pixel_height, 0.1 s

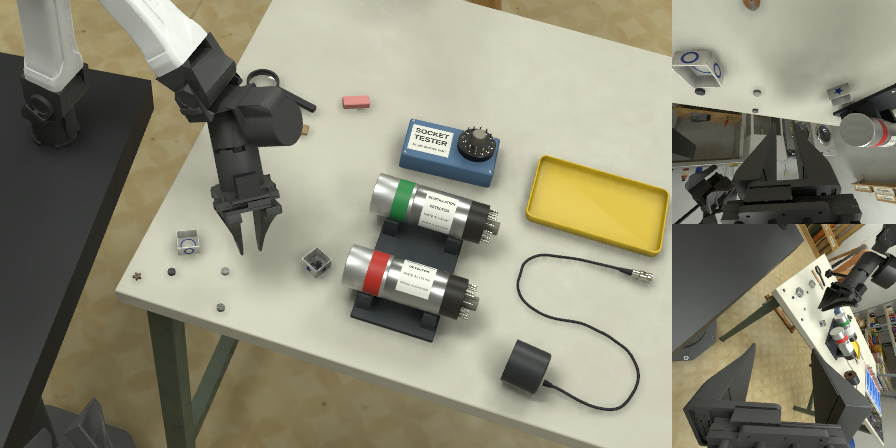R -217 1041 474, 24 53 81, 75 -63 19, 75. L -33 1115 772, 22 76 -61, 95 -3 31, 22. Camera 1175, 6 81 59, 100 -7 0

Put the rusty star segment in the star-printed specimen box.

R067421134 L217246059503522501500
